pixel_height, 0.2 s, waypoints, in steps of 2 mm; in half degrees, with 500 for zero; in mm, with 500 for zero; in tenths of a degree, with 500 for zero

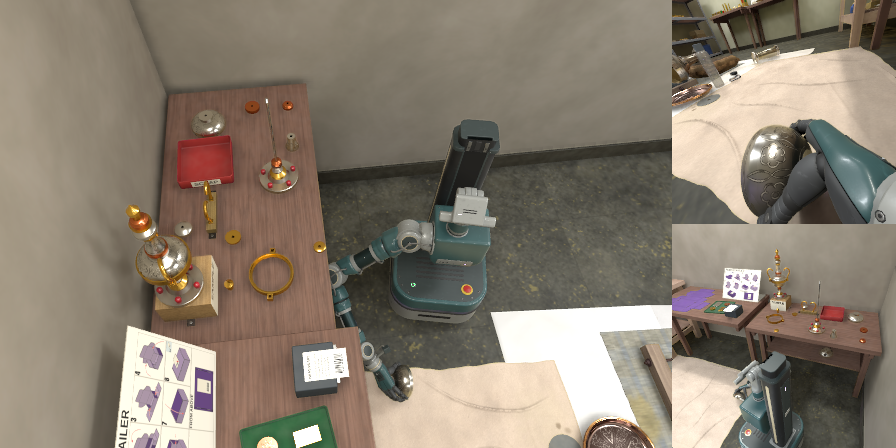R 271 2080 513, 73 68 9, 12 0 -99, 96, tips 15 -21 118, 21 114 120, 4 115 120, -13 111 119, -28 107 100. Base. Camera 2165, 0 86 52, 100 0 0

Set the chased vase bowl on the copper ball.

R406379042502501481500t500514504i499484505m501494501r500500499 B500500500
